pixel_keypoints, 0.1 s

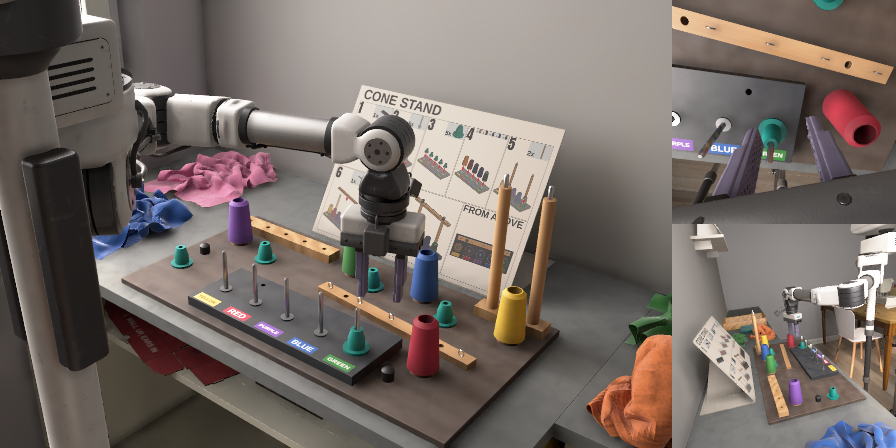R 65 95 1125, -1 91 42, 95 14 -28, 42. Base. Camera 687, 1 -90 -43

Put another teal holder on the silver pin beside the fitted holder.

R573483532550585533589598527 B500500500
